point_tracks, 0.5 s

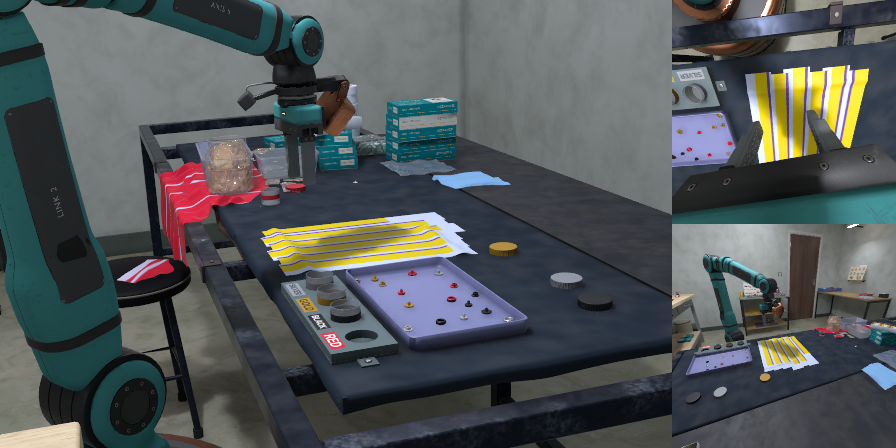R -60 -86 1485, 5 96 26, -40 -22 89, 62. Camera 464, -5 -96 -27
0: (295.7, 103.1, 1.453)
1: (309.1, 176.9, 1.448)
2: (291.8, 168.8, 1.521)

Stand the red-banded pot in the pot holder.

0: (287.6, 73.1, 1.572)
1: (301.3, 141.1, 1.568)
2: (282.8, 135.5, 1.639)
